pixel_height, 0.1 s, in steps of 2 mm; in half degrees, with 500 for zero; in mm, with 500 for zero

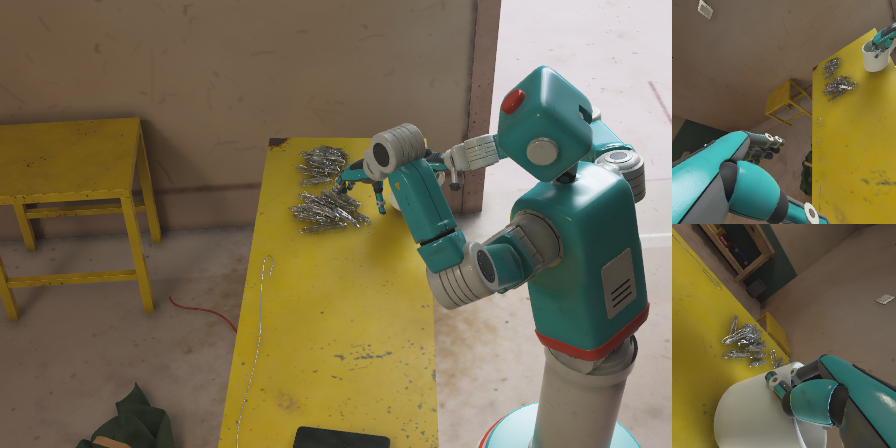R 136 1251 1583, -33 93 14, -87 -36 34, 0, tips 26 38 76, 14 29 80, 3 24 75, -7 28 37, -15 27 34. L 21 960 1179, 0 100 0, 67 0 -74, 63, tips 10 8 81, 14 -69 82, 3 -70 83, -8 -70 80, -19 -69 68. Camera 1857, -2 65 76, 100 2 0

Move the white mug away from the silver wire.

R413184302500500497500t490518487i498489494m500498499r500500500l500500500 L364197449
